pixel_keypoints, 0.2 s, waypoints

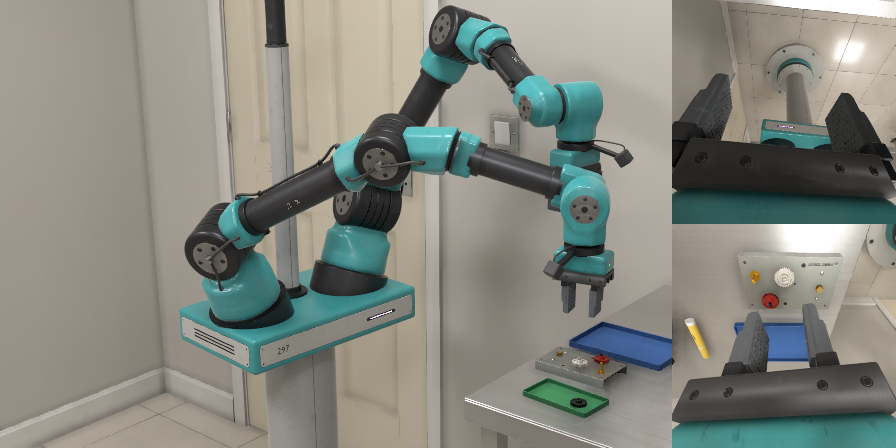R 437 146 1854, 3 96 28, -85 -12 52, 36. L 463 -47 2032, 3 96 27, -76 20 -62, 94. Camera 1653, -3 -96 -28

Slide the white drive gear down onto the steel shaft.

R746510497758610498728603498 L737372500
